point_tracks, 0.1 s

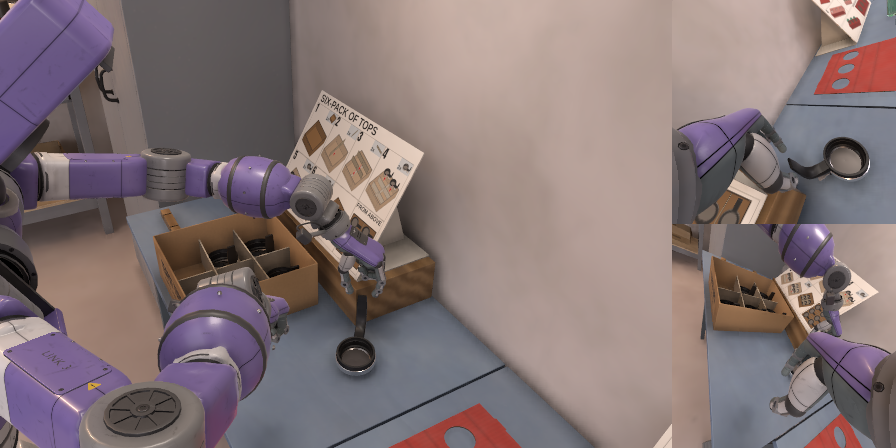R -120 203 930, 0 84 54, 27 -52 81, 23, tips 15 21 125, 15 73 126, 6 44 74, -10 40 66. L 54 132 1162, 0 85 53, -98 -10 15, 21, tips 15 -21 124, 15 -72 125, 7 -43 74, -10 -40 66. Base. Camera 859, 0 -84 -54
0: (254.6, 291.1, 0.866)
1: (255.1, 358.9, 0.913)
2: (265.0, 340.5, 0.947)
3: (0.015, 0.021, 0.125)
4: (0.015, 0.073, 0.126)
5: (0.006, 0.044, 0.074)
6: (-0.010, 0.040, 0.066)
10: (363.7, 239.2, 1.098)
11: (351.8, 287.7, 1.165)
12: (372.2, 290.1, 1.159)
13: (0.015, -0.021, 0.124)
14: (0.015, -0.072, 0.125)
15: (0.007, -0.043, 0.074)
16: (-0.010, -0.040, 0.066)
base: (0.000, 0.000, 0.000)

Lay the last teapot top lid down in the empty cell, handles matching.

0: (254.7, 291.2, 0.866)
1: (255.1, 359.0, 0.913)
2: (265.1, 340.6, 0.947)
4: (0.016, 0.073, 0.126)
6: (-0.010, 0.041, 0.066)
10: (363.3, 248.9, 1.108)
11: (353.0, 296.5, 1.175)
12: (370.4, 298.6, 1.170)
13: (0.015, -0.024, 0.124)
14: (0.015, -0.067, 0.125)
